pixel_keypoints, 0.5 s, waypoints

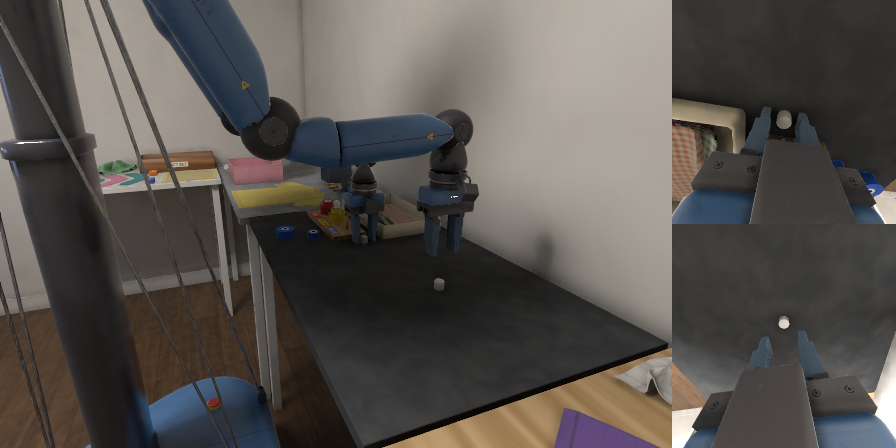R 210 44 757, 2 95 32, 94 -12 31, 38. L 75 35 1031, 2 95 32, -94 12 -31, 37. Base. Camera 1151, -1 -95 -32

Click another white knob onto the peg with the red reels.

R609444500 L527453500523518506530517494 B500500500
